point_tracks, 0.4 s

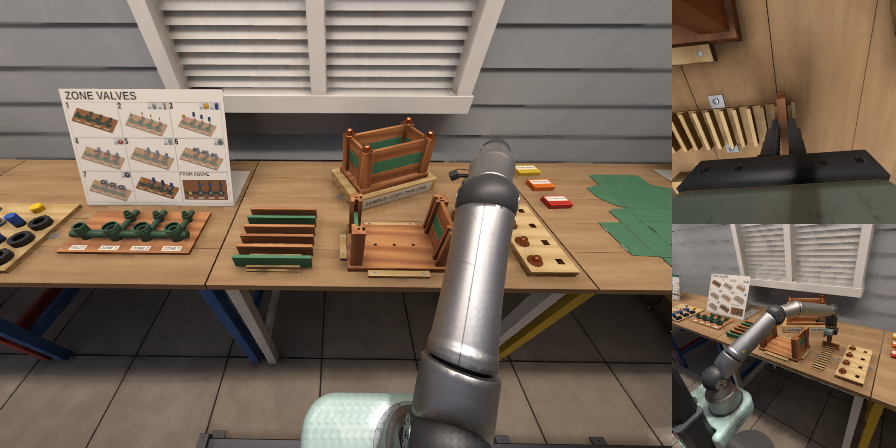R 451 -43 869, 0 71 71, 2 -71 71, 10. Base. Camera 1446, 0 -71 -71
0: (478.6, 182.2, 0.784)
1: (466.2, 213.5, 0.858)
2: (463.2, 207.7, 0.879)
base: (0.000, 0.000, 0.000)

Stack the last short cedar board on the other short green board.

0: (483.6, 172.4, 0.755)
1: (469.8, 204.7, 0.833)
2: (467.6, 200.9, 0.847)
